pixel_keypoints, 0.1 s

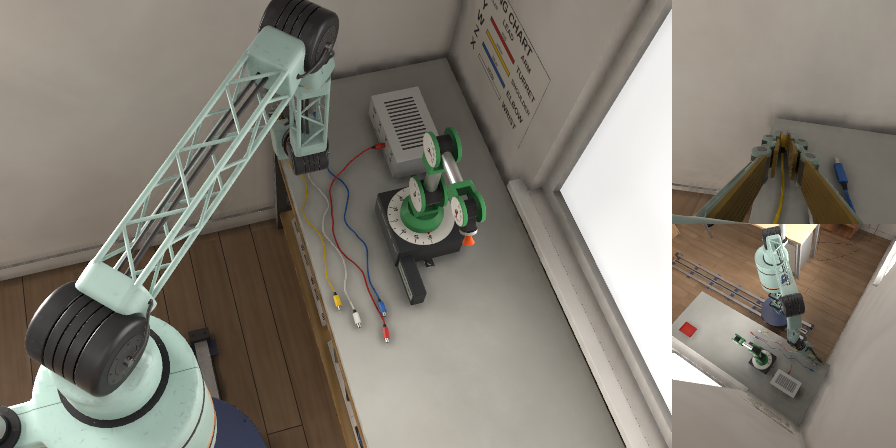R -157 -316 2083, -26 -44 86, 96 -23 17, 13. Base. Camera 1718, 5 -47 -88

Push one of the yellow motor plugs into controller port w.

R452351497441332498447329497 B500500500
